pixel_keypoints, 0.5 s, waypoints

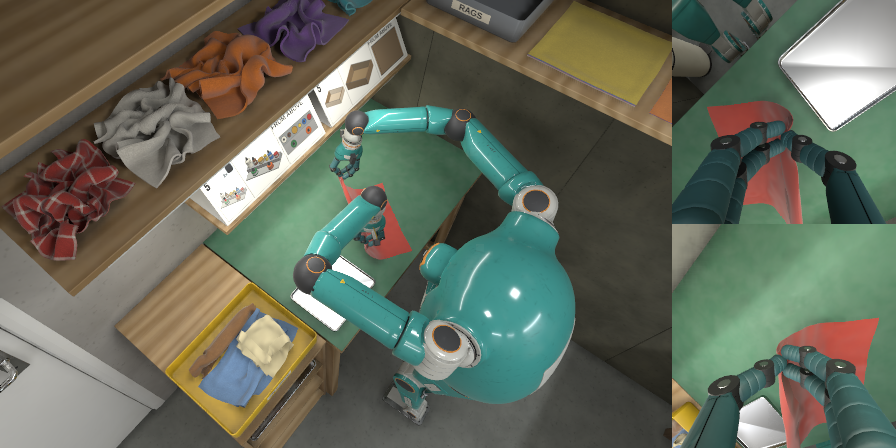R 21 -169 1576, -18 54 82, 94 -16 30, 0, tips 0 -6 143, 12 5 145, -12 6 145. L 99 52 1473, -1 51 86, -99 13 -9, 0, tips 0 5 145, 12 -7 145, -12 -5 147. Base. Camera 1422, 1 -51 -86

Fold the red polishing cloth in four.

R511390506501427505507426505t500511494i500491496m500490496 L531497505525527505532525505t500484491i500509496m500515493 B500500500
